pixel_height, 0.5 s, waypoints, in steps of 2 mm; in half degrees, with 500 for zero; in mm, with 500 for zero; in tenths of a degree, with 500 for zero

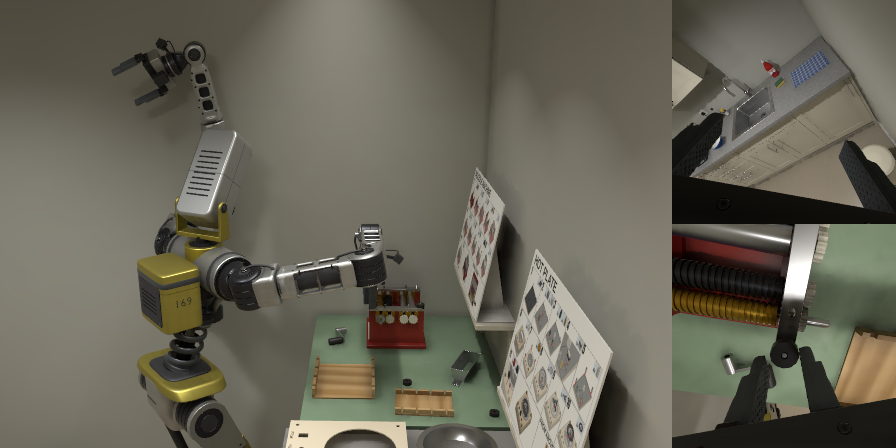R 89 804 1868, 0 100 0, 35 0 -94, 30. L -581 182 1951, -90 42 -10, 28 75 60, 110. Base. Camera 1806, 0 29 96, 100 1 0

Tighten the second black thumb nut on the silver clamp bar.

R374301501500500500499 L127086812500501500500 B500500500
